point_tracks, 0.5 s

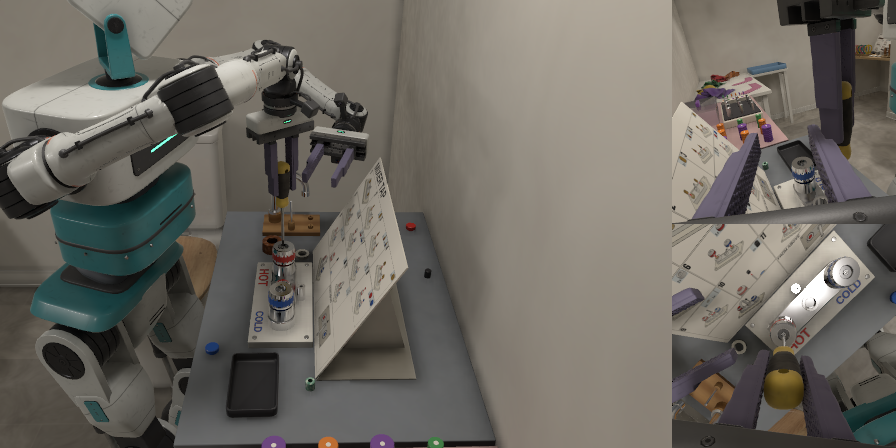R -111 -79 1212, -3 84 54, -79 31 -53, 32. L -32 -98 1229, -29 61 -74, -96 -18 23, 52. Base. Camera 840, 3 -85 -53
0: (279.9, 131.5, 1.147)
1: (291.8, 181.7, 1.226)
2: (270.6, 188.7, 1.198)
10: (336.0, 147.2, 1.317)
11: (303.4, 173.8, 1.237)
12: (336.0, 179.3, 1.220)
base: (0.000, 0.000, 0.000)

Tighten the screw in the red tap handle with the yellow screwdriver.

0: (280.7, 130.9, 1.150)
1: (280.9, 182.4, 1.222)
2: (282.6, 186.9, 1.206)
10: (336.1, 147.3, 1.317)
11: (303.5, 173.9, 1.237)
12: (336.1, 179.4, 1.221)
